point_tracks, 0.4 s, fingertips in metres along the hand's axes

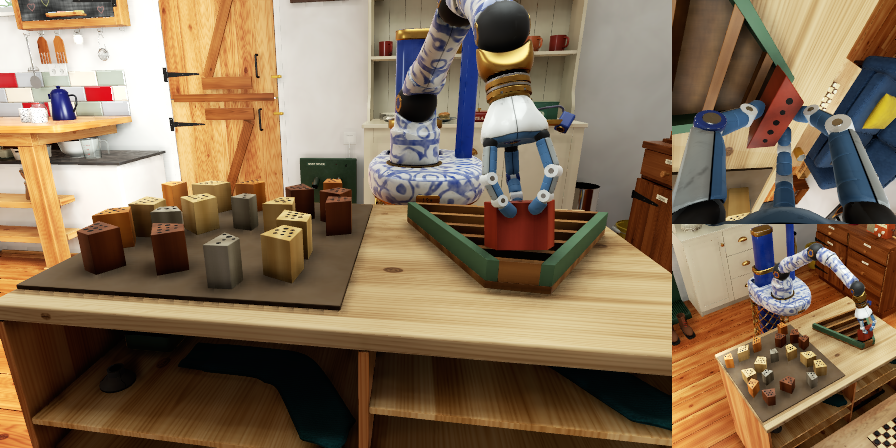R 260 -26 600, 10 99 -2, -28 0 -96, 29, tips 0 -32 147, 15 9 147, -15 9 148. Base. Camera 285, -2 -95 -30
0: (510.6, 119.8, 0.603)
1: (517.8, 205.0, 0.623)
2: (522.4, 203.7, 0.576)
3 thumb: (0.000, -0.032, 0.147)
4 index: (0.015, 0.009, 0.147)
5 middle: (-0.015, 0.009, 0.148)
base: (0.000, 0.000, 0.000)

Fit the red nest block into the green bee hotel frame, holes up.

0: (510.4, 124.6, 0.605)
1: (517.9, 209.2, 0.618)
2: (521.0, 208.6, 0.585)
3 thumb: (0.000, -0.015, 0.141)
4 index: (0.015, -0.001, 0.144)
5 middle: (-0.015, -0.002, 0.145)
